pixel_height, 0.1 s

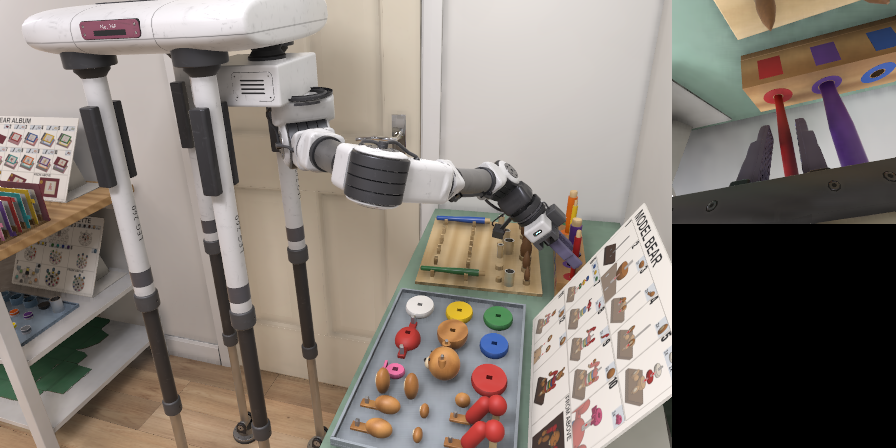R 455 525 936, 67 70 -23, 34 -1 94, 26. Base. Camera 615, -3 41 91, 100 6 0

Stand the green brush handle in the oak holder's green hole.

R572256093500500500499 B500500500
